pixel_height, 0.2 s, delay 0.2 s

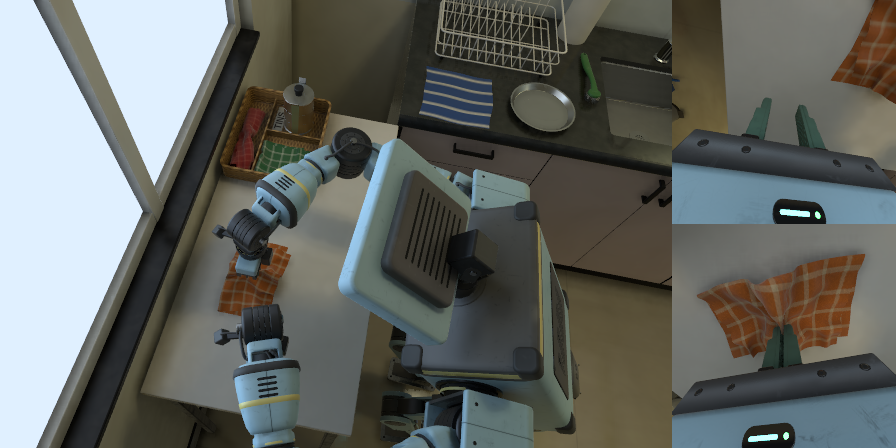R -119 1130 507, 0 100 1, 20 -1 98, 3. L -69 1080 284, 0 100 1, 19 -1 98, 35. Base. Camera 1183, 6 87 50, 100 -7 0

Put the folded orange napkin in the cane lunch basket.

R253259110500501500502 L267353103500500500500 B500500500
